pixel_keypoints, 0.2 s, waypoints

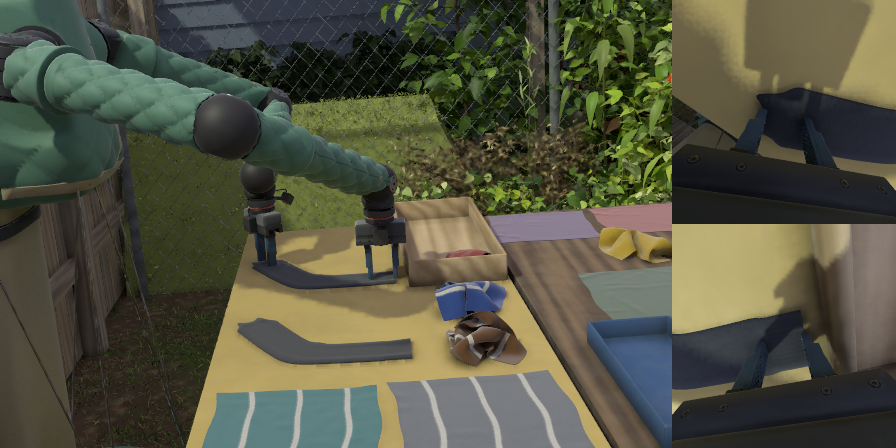R 106 110 2047, 7 96 27, 100 -6 -6, 44. L -168 84 2208, 8 96 27, 52 19 -83, 44. Base. Camera 679, -8 -96 -27

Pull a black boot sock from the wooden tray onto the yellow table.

R543497500532574500560572500 L426479500
